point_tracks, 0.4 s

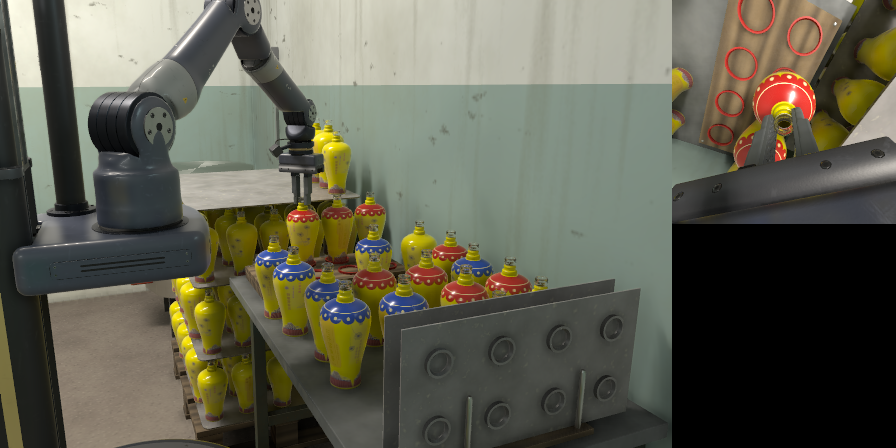R -88 -64 1522, 1 97 23, -88 -10 46, 20. Base. Camera 504, -1 -97 -23
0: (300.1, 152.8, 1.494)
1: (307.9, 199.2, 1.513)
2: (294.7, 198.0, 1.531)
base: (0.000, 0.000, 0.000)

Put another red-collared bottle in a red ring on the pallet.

0: (300.2, 153.5, 1.495)
1: (312.8, 200.3, 1.507)
2: (290.4, 198.3, 1.538)
